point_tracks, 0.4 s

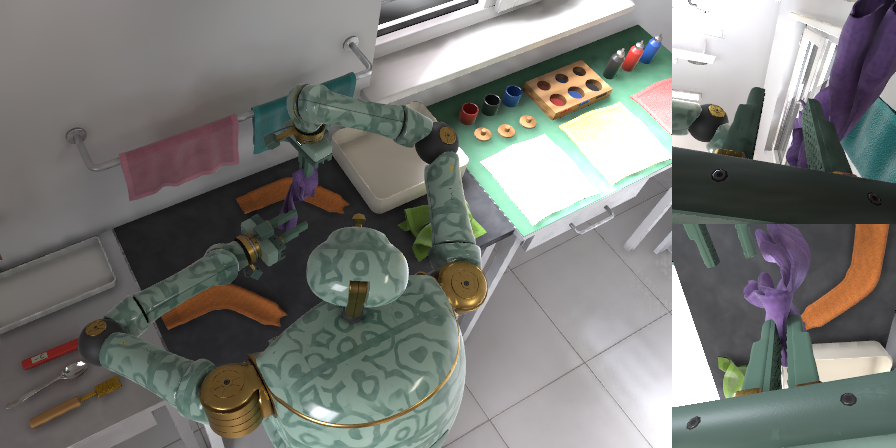R -67 -124 1462, -7 55 83, -63 -67 39, 7. L -90 -8 1503, 77 -46 43, -63 -66 41, 32. Base. Camera 1451, 6 -56 -83
0: (307.3, 132.5, 1.363)
1: (309.1, 171.9, 1.457)
2: (301.8, 164.3, 1.468)
10: (253.4, 244.2, 1.452)
11: (289.5, 212.1, 1.514)
12: (303.0, 227.0, 1.493)
base: (0.000, 0.000, 0.000)

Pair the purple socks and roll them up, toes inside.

0: (305.6, 133.2, 1.361)
1: (307.5, 172.6, 1.455)
2: (300.1, 164.9, 1.466)
